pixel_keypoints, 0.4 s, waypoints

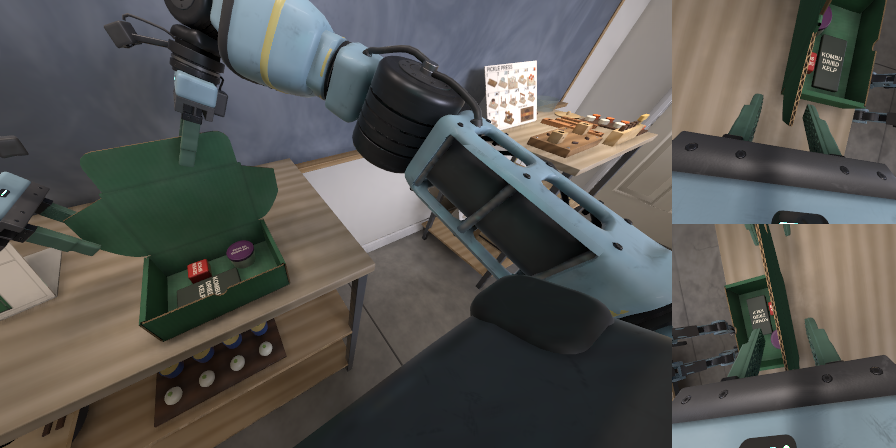R -258 -123 385, -39 82 41, -49 -57 66, 50. L -424 23 389, 45 45 77, 50 58 -64, 50. Base. Camera 431, 0 -74 -68

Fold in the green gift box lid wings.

R361277501352396534350386470 L144463499256526534258510468 B500500500
